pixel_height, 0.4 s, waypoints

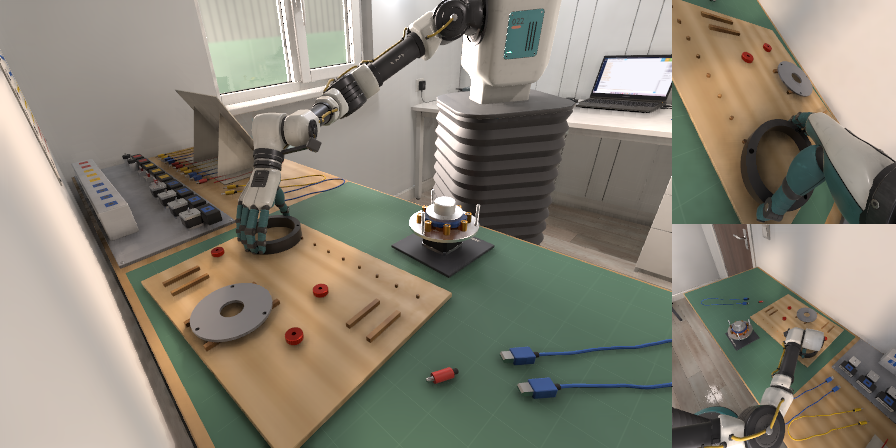R -169 363 646, 0 100 0, -28 0 -96, 96, tips 16 -24 117, 21 114 119, 4 114 121, -13 110 120, -28 106 100. Base. Camera 387, -4 48 88, 100 9 0

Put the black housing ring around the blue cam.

R272218059499500500500t493507501i500481506m501485503r502493502l500500500 B500500500
